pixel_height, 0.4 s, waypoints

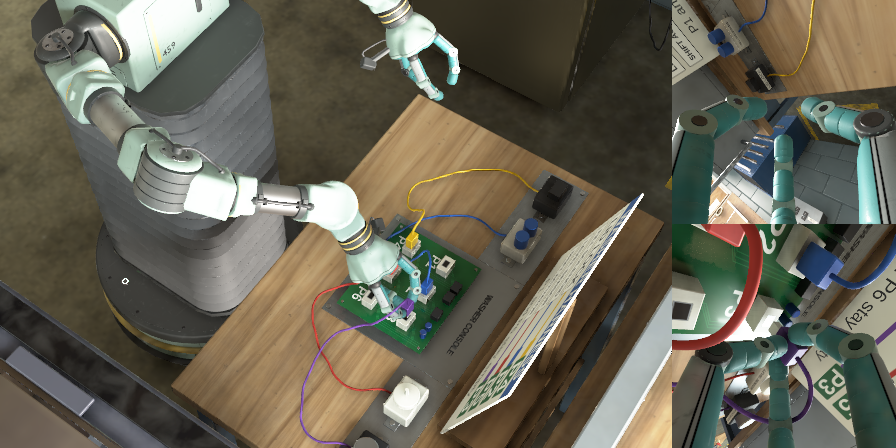R 83 1628 863, 50 79 -36, 65 -62 -44, 9, tips 0 -5 141, 16 4 145, -16 3 145. L 156 1502 1250, 50 78 -38, -64 62 45, 35, tips 0 26 147, 22 -13 147, -21 -13 147. Base. Camera 1701, -2 84 53, 100 2 0

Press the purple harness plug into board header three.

R402304071500500500498t500511494i472489482m530489480 L437085199500500500499t500500500i502499500m500500500 B500500499
